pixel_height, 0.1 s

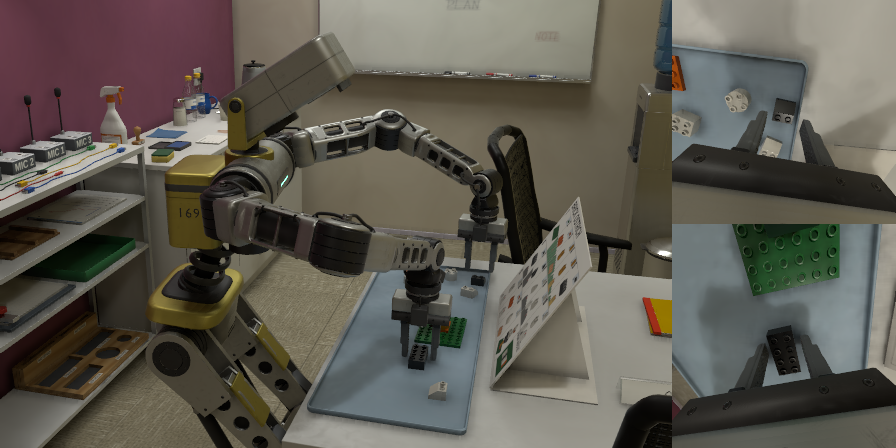R 171 719 1304, 0 100 0, 97 0 -24, 46. L 358 688 1680, 0 100 0, 93 0 -36, 46. Base. Camera 742, 0 33 94, 100 -1 0

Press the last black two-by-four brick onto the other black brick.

R418351021500500500500 L479264054 B500500500
